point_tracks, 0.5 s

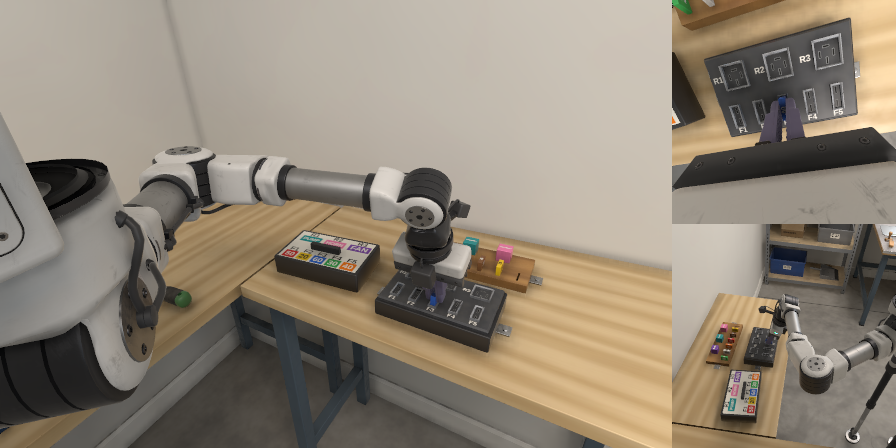R 173 120 665, 25 69 68, 84 20 -51, 7. Camera 496, -8 -88 -47
0: (429.2, 247.4, 0.584)
1: (427.0, 289.7, 0.672)
2: (442.2, 294.3, 0.658)

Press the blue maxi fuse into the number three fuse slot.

0: (429.1, 246.1, 0.581)
1: (422.2, 286.6, 0.675)
2: (447.4, 294.2, 0.652)
